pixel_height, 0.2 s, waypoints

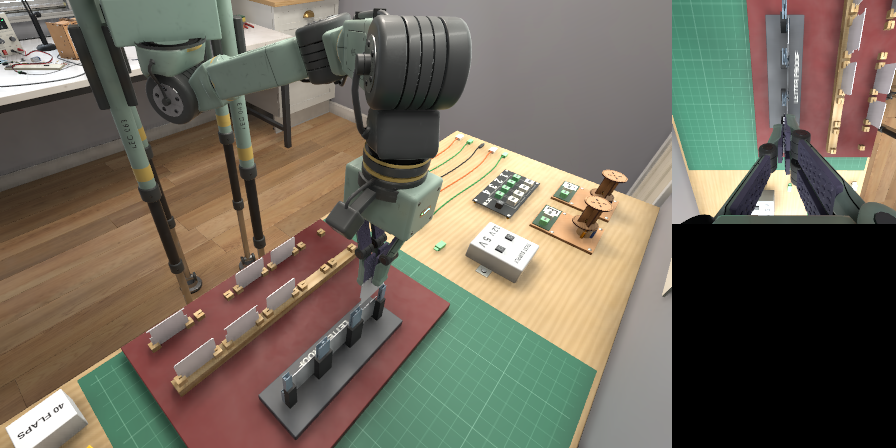R 65 332 293, 0 100 0, -73 0 68, 0. Base. Camera 487, 3 66 75, 100 -4 0

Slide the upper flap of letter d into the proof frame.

R375272150500500500500 B500500500
